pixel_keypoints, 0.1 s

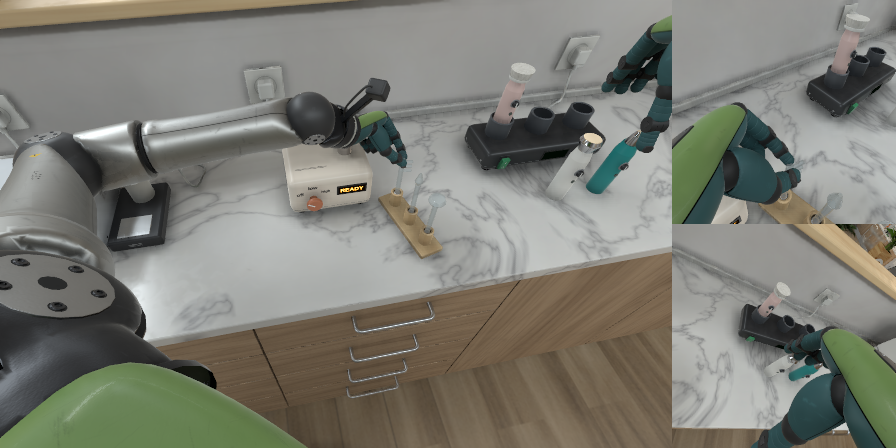R 348 -135 425, 0 62 78, 18 -77 61, 96, tips 15 -12 123, 21 106 124, 4 106 125, -13 107 122, -28 104 102. L 121 -124 671, 65 58 50, -21 77 -61, 0, tips 16 -36 125, 17 -56 125, 6 -45 63, -10 -43 56, -22 -41 51. Camera 1445, 0 -62 -78

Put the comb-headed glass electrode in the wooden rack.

R866160500 L524332505563409502564396507t501491497i501508497m500500501r500500500l500500500
